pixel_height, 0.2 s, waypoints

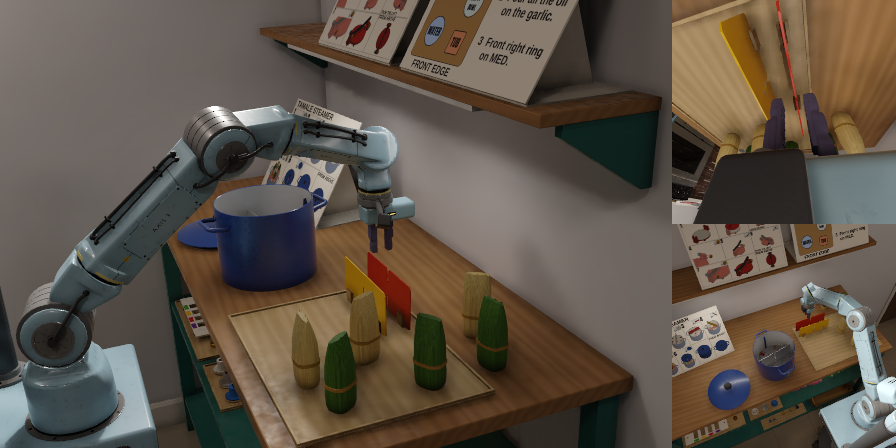R 50 569 1384, 0 100 0, 94 0 35, 20. Camera 706, -2 35 94, 100 5 0

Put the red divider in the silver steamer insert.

R377250122
